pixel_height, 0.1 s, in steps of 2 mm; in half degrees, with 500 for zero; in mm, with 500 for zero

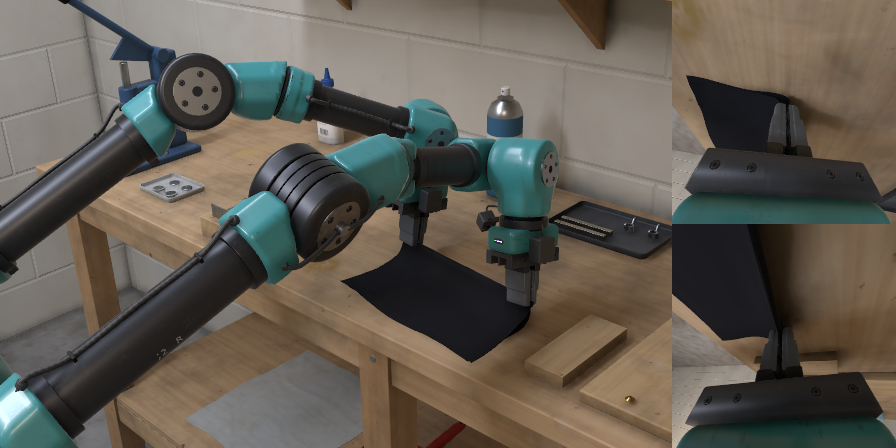R 233 666 1154, -5 97 -24, 83 17 54, 3. L 89 667 1374, -14 98 -10, 83 17 54, 2. Camera 1609, -2 42 91, 100 6 0

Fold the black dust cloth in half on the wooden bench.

R526295468499500500520 L415236468500500500520
